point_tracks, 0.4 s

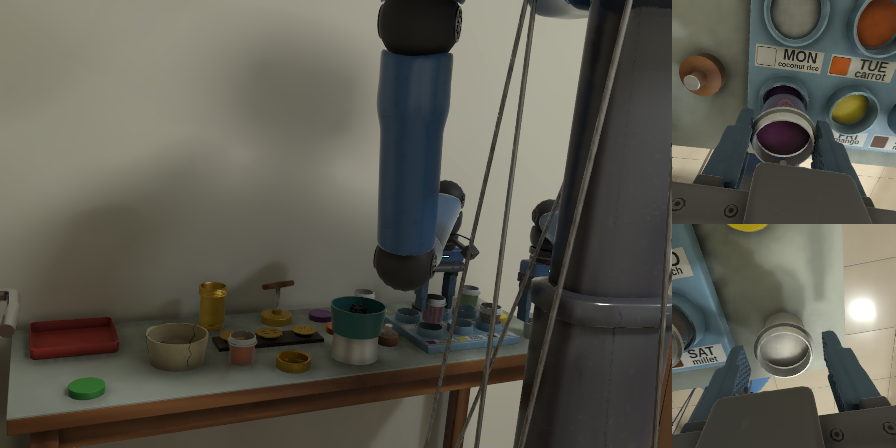R 449 202 1415, -8 98 19, 90 -1 44, 66. L 206 166 1331, -8 98 19, 93 0 38, 53. Base. Camera 488, 8 -98 -19
0: (542.9, 261.2, 1.391)
1: (520.4, 314.3, 1.396)
2: (549.5, 311.5, 1.433)
10: (439.0, 246.4, 1.308)
11: (447.3, 300.8, 1.345)
12: (417.5, 302.3, 1.317)
base: (0.000, 0.000, 0.000)

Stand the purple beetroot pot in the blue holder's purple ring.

0: (541.9, 268.8, 1.394)
1: (522.6, 321.4, 1.403)
2: (545.6, 319.0, 1.432)
10: (437.3, 260.1, 1.313)
11: (448.2, 313.8, 1.352)
12: (413.2, 315.9, 1.320)
